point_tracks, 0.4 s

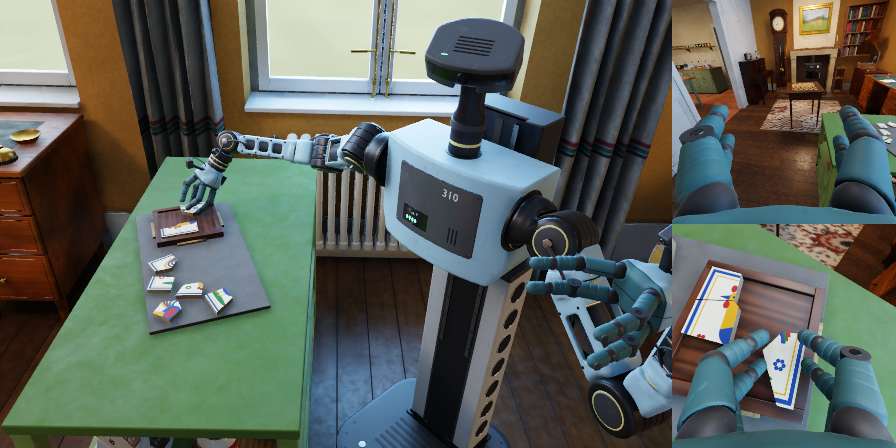R -431 -59 1595, -57 80 16, -55 -53 64, 28, tips 19 -23 130, 19 22 130, -19 27 131, -19 -27 131. L 264 95 609, -98 14 -13, -18 -48 86, 112, tips 19 66 131, 19 -66 131, -19 -66 131, -19 66 131. Base. Camera 1644, 2 -84 -54
0: (211.7, 170.0, 1.575)
1: (193.2, 207.1, 1.580)
2: (187.1, 199.0, 1.611)
3: (0.019, -0.023, 0.130)
4: (0.019, 0.022, 0.130)
5: (-0.019, 0.027, 0.131)
6: (-0.019, -0.027, 0.131)
10: (662.4, 290.7, 0.625)
11: (537.8, 274.4, 0.666)
12: (602.1, 346.1, 0.553)
13: (0.019, 0.066, 0.131)
14: (0.019, -0.066, 0.131)
15: (-0.019, -0.066, 0.131)
16: (-0.019, 0.066, 0.131)
base: (0.000, 0.000, 0.000)

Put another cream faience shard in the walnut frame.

0: (211.6, 170.1, 1.576)
1: (195.4, 210.2, 1.569)
2: (184.9, 196.3, 1.622)
3: (0.019, -0.041, 0.132)
4: (0.019, 0.041, 0.131)
5: (-0.019, 0.040, 0.131)
6: (-0.019, -0.041, 0.131)
10: (662.3, 290.4, 0.625)
11: (537.7, 274.1, 0.666)
12: (602.0, 345.8, 0.553)
